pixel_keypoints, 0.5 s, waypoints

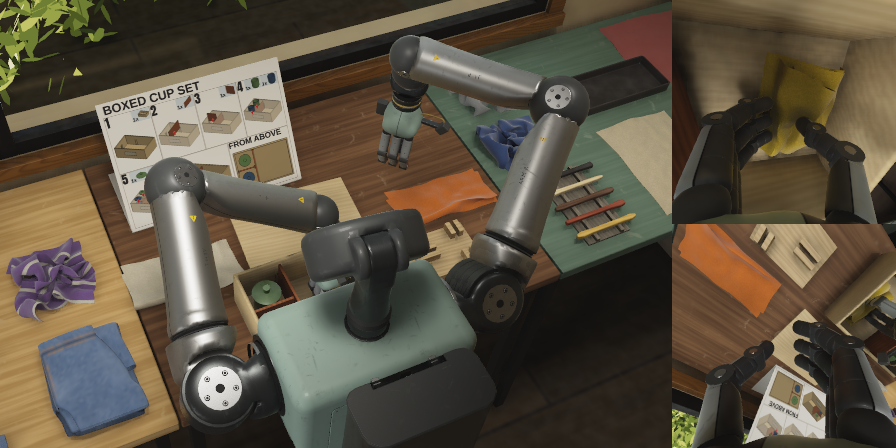R 131 -150 1805, -5 62 78, -36 72 -60, 22, tips 0 -21 145, 23 19 147, 0 19 146, -23 19 147. L 9 148 1821, 13 55 83, 89 -43 14, 26, tips 0 23 145, 23 -21 147, 0 -21 146, -23 -21 147. Base. Camera 1554, 5 -62 -78

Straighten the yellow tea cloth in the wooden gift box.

R567332500564382501557405499t500500500i500500500m500500500r500499501 L497559500515593500494609500t500500500i500500500m500500500r500500500 B500500500
